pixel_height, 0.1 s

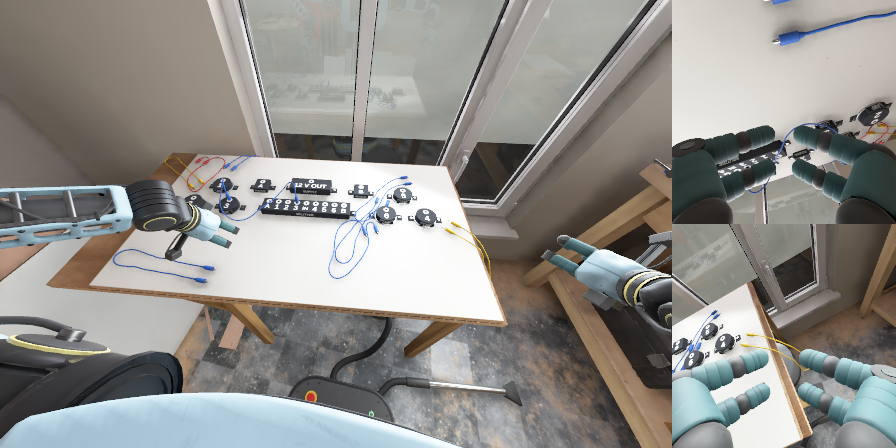R 471 399 242, 16 62 77, 85 30 -43, 25, tips 19 -21 109, 19 21 109, -19 21 109, -19 -21 109. L -305 467 362, -1 89 45, -90 -20 38, 15, tips 19 16 109, 19 -15 109, -19 -15 109, -19 16 109. Base. Head 12 50. Camera 588, 0 77 64, 100 0 0

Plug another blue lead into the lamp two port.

R563256189500500500499t500500500i500500499m500500499r500500499 L205236125487542517499t500500500i500500500m500500500r500500500
